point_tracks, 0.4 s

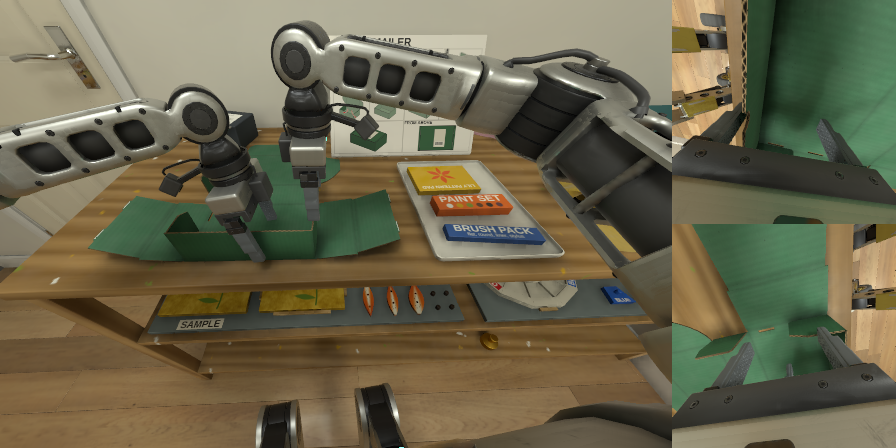R -40 -51 413, 0 71 71, 3 71 -71, 89. L -132 17 414, 18 73 66, -1 -67 74, 97. Base. Head -8 46. Camera 1143, 0 -70 -72
0: (308.3, 129.8, 0.328)
1: (314.6, 178.4, 0.451)
2: (312.2, 215.1, 0.374)
10: (232.3, 175.4, 0.335)
11: (269.8, 212.0, 0.457)
12: (255.3, 256.8, 0.370)
base: (0.000, 0.000, 0.000)
head: (-0.148, 0.804)

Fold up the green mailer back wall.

0: (307.5, 121.4, 0.322)
1: (314.6, 172.0, 0.446)
2: (312.0, 208.7, 0.371)
10: (239.9, 188.6, 0.362)
11: (273.4, 219.7, 0.485)
12: (260.7, 263.2, 0.398)
